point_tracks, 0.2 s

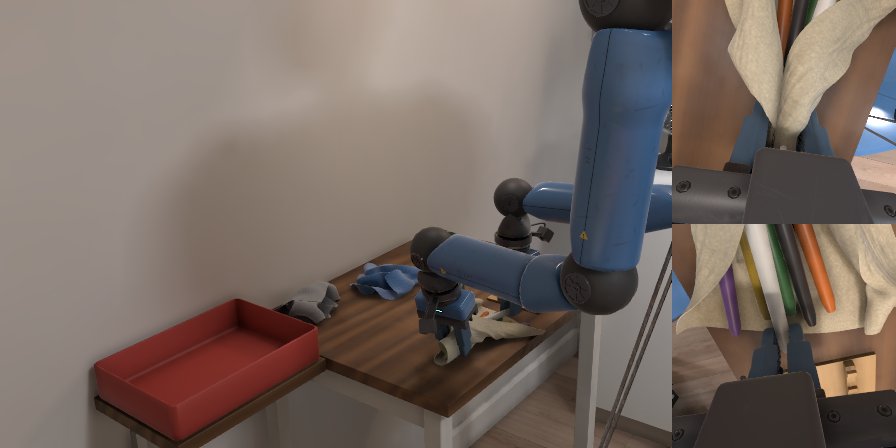R 343 162 1532, 5 94 33, -69 -21 69, 11. L 216 217 1417, 25 79 56, 81 15 -57, 29. Base. Camera 702, -5 -94 -33
0: (511.7, 248.6, 1.493)
1: (516.9, 308.0, 1.522)
2: (503.4, 303.6, 1.543)
10: (442.7, 294.5, 1.349)
11: (466.5, 346.5, 1.403)
12: (442.2, 340.0, 1.431)
base: (0.000, 0.000, 0.000)

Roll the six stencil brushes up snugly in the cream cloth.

0: (510.1, 249.8, 1.488)
1: (514.8, 309.2, 1.518)
2: (502.3, 305.0, 1.538)
10: (442.6, 294.4, 1.349)
11: (466.4, 346.4, 1.403)
12: (442.1, 339.9, 1.431)
